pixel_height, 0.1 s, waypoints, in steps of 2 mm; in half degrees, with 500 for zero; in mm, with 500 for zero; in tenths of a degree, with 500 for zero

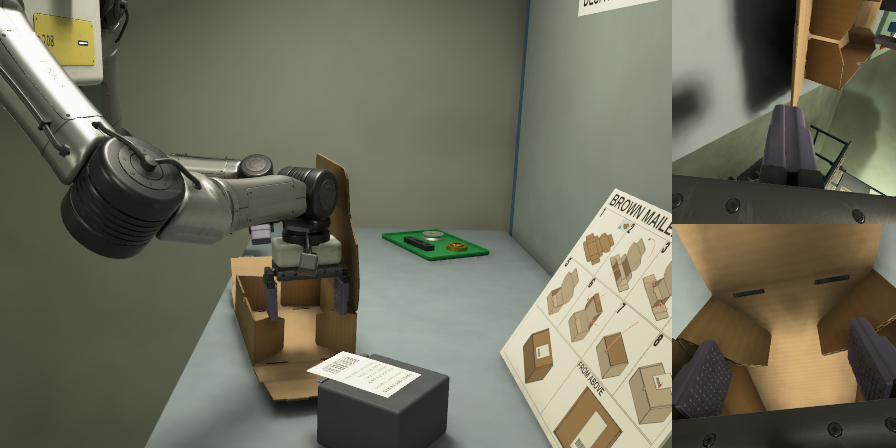R -36 354 1002, 2 100 0, -97 2 -25, 93. L -143 343 1381, 13 58 -80, -2 -81 -59, 0. Base. Camera 1253, 0 22 98, 100 -2 0

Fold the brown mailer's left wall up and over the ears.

R301315442500499503501 L263261435487481508501 B500500500
